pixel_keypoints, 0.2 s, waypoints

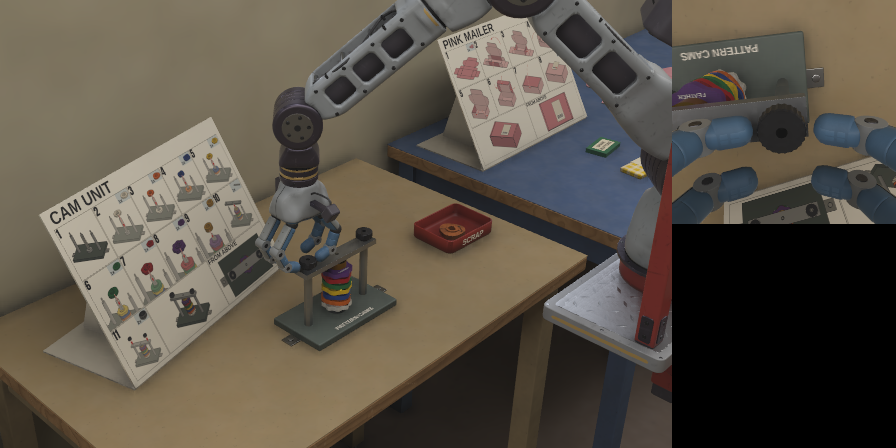R -57 62 1600, 0 88 48, -76 31 -57, 35, tips 18 -25 130, 18 25 130, -18 25 130, -18 -25 130. Base. Camera 1746, 1 -87 -49

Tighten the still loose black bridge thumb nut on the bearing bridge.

R460460495466548499456571492t500500500i500500500m500500500r500501500
